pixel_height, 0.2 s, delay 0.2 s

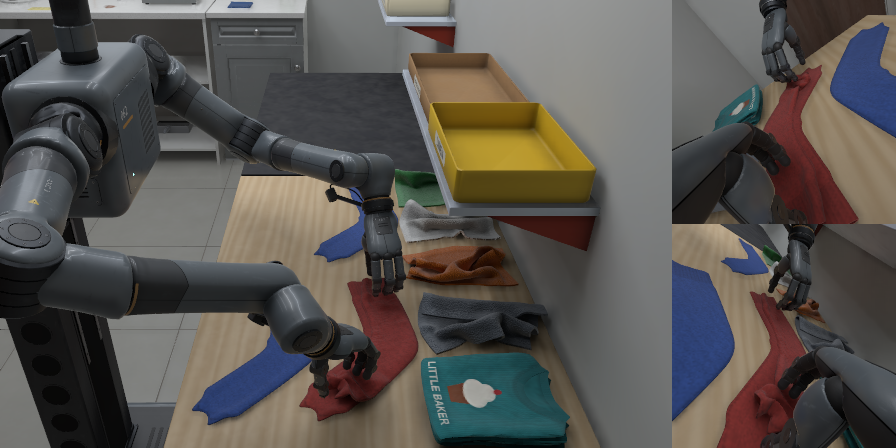R 6 735 739, 1 100 0, 65 -1 76, 54, tips 16 12 124, 27 82 125, 6 82 125, -16 83 121. L 84 737 1013, 0 100 0, -23 0 97, 52, tips 17 -12 123, 27 -81 124, 6 -81 124, -16 -81 121. Base. Camera 782, 0 51 86, 100 0 0

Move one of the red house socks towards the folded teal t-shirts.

R337367065500500500513t500493500i501506500m500507500r499506500 L375271063500500500504t500502500i500498500m500499500r500498500 B500500500
